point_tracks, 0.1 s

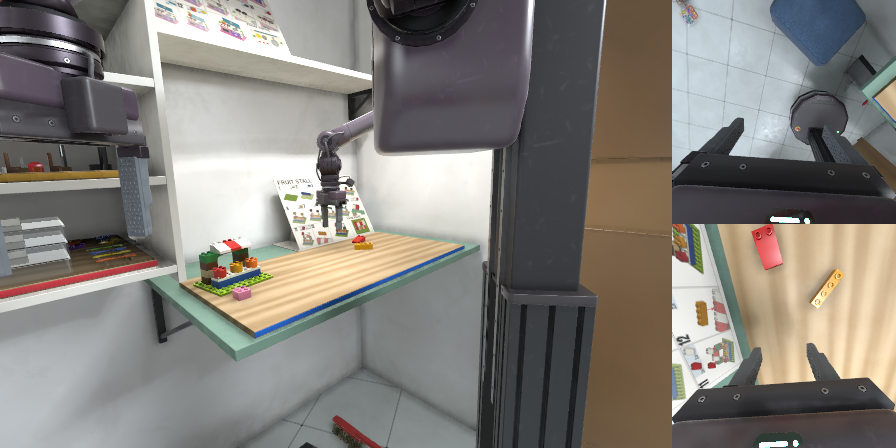R -14 4 1149, 4 98 17, 66 10 -74, 62. L -202 10 258, 4 98 18, 19 -18 97, 110. Base. Camera 308, -4 -98 -17
0: (329.8, 189.8, 1.128)
1: (323.7, 222.8, 1.179)
2: (338.9, 225.3, 1.118)
10: (50.4, 74.8, 0.237)
11: (141.5, 221.7, 0.321)
12: (-23.1, 259.7, 0.196)
base: (0.000, 0.000, 0.000)

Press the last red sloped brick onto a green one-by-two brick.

0: (336.5, 190.8, 1.154)
1: (333.4, 222.6, 1.211)
2: (342.4, 225.9, 1.137)
10: (49.8, 74.7, 0.237)
11: (141.2, 221.7, 0.321)
12: (-23.6, 260.0, 0.195)
